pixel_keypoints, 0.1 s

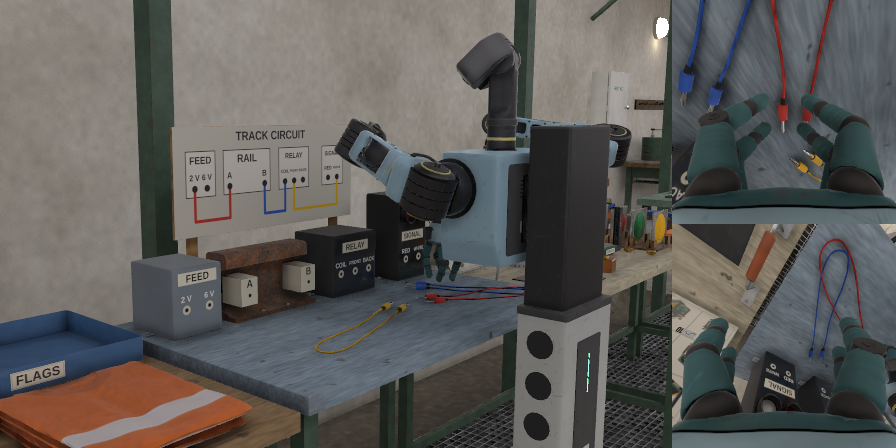R 433 -55 2098, 0 99 15, -12 15 -98, 112, tips 19 -66 131, 19 66 131, -19 66 131, -19 -66 131. L 265 127 1916, -1 99 14, 39 13 -91, 31, tips 19 25 131, 19 -23 131, -19 -23 131, -19 23 131. Base. Camera 467, 0 -99 -14

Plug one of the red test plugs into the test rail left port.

R656404500t500500500i500500500m500500500r500500500 L604515502607588504599582500t500497500i500501500m500501500r500497500
